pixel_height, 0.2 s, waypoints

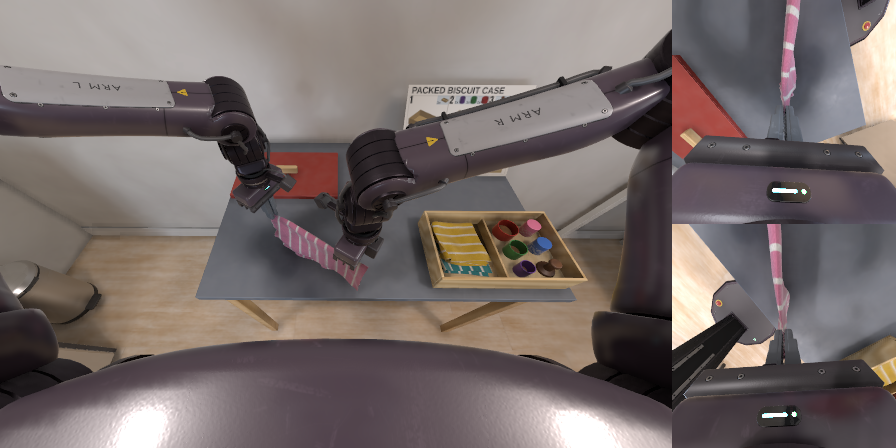R 40 469 219, -3 100 2, 53 0 85, 2. L -167 471 348, 3 100 -2, -53 0 -85, 2. Base. Head 0 56. Camera 624, 0 83 56, 100 0 0

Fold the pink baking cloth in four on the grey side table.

R355255142500500500501 L275211141500500500501 B500500500
